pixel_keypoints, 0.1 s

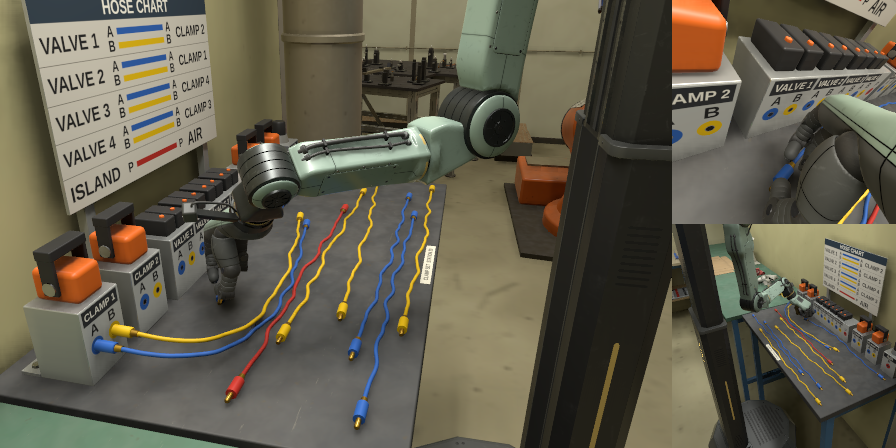R -193 107 872, -16 93 32, -40 -35 85, 14, tips 22 33 128, 23 80 131, 8 52 89, -14 48 80. Base. Camera 462, 0 -92 -39

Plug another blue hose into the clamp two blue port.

R385500498379608501378593503t500500500i500500500m500500500r500500500 B500500500
